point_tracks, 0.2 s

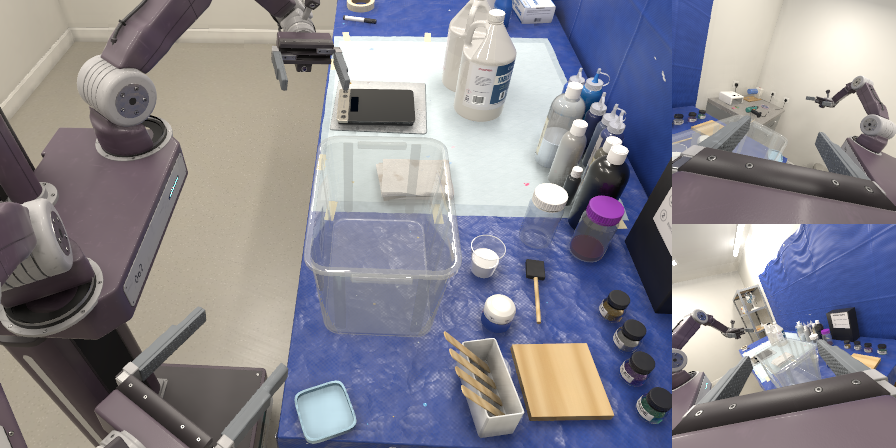R -115 141 602, 55 -56 62, 83 47 -31, 110. L -40 -275 1019, 21 75 -63, -97 6 -24, 110. Camera 1779, -2 -69 -72
0: (154.5, 431.8, 0.527)
1: (192.1, 317.0, 0.621)
2: (279.9, 378.9, 0.582)
10: (303.5, 47.2, 1.095)
11: (280.7, 80.8, 1.003)
12: (346.4, 81.0, 1.035)

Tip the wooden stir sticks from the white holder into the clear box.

0: (159.2, 439.9, 0.542)
1: (195.2, 326.4, 0.636)
2: (281.1, 387.4, 0.596)
10: (304.0, 56.4, 1.109)
11: (281.6, 90.4, 1.018)
12: (346.4, 90.2, 1.050)
